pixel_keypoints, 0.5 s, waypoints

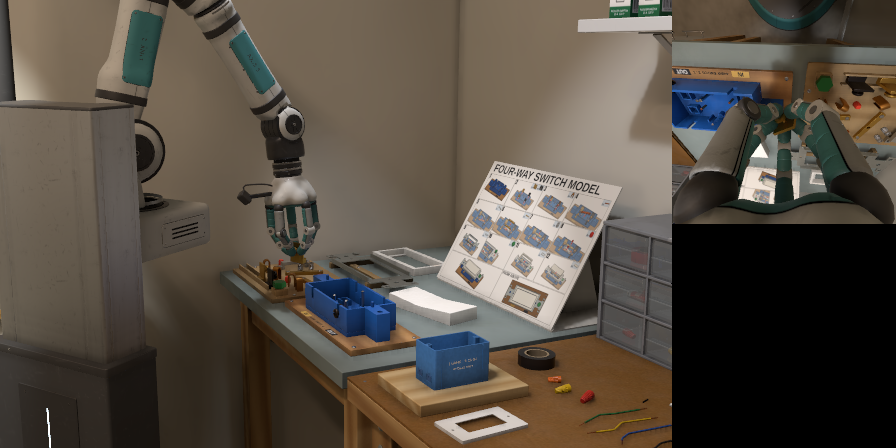R -82 49 1783, 10 99 14, 49 -17 86, 13, tips 0 -16 146, 14 -5 146, 8 12 146, -8 12 146, -15 -5 146. Base. Camera 521, -1 -98 -20

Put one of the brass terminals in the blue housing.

R469465458473556459482554448t500511494i485504491m496486492r504489494l514505491 B500500500
